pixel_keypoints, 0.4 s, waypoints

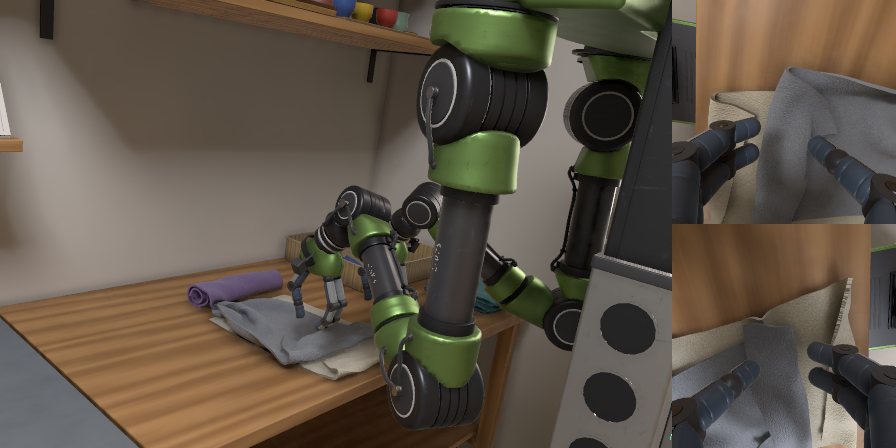R 89 157 1271, -16 95 25, 68 29 -67, 38, tips 0 -28 146, 12 27 147, -12 27 147. L -44 171 1130, -16 95 25, -78 -28 55, 38, tips 0 28 146, 12 -27 147, -12 -27 147. Base. Camera 533, 13 -96 -23

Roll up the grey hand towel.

R569549483548623482567637486t500503500i500497500m500496500 L509569483487651483508667485t500497500i500503500m500503500 B500500500
